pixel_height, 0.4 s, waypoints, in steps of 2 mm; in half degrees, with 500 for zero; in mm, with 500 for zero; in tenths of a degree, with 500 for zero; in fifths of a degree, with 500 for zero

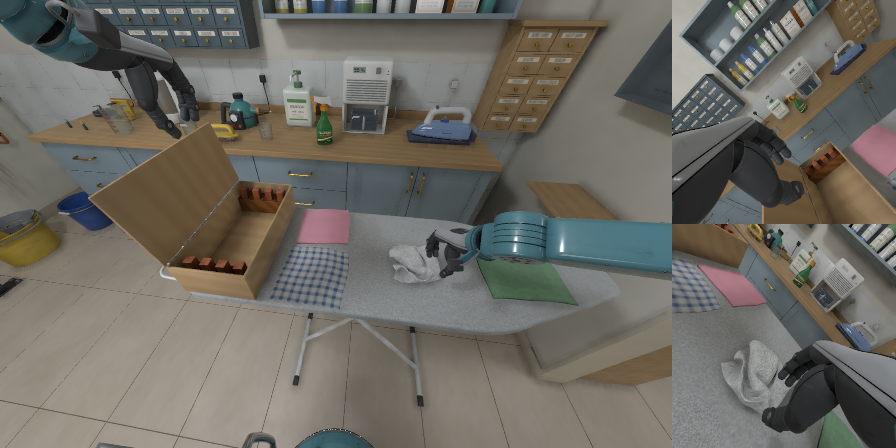R 248 442 334, 0 100 0, -13 0 99, 45, tips 15 17 124, 21 77 125, 4 77 126. L -256 129 389, 3 98 20, -9 20 -98, 36, tips 15 -21 124, 21 -72 126, 4 -72 125. Base. Head 6 43. Camera 1396, 0 68 73, 100 0 0

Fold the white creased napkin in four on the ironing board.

R437247494500467500510t500495500i500506500m500506499 L181120633500500500501t501499500i500500500m500500500
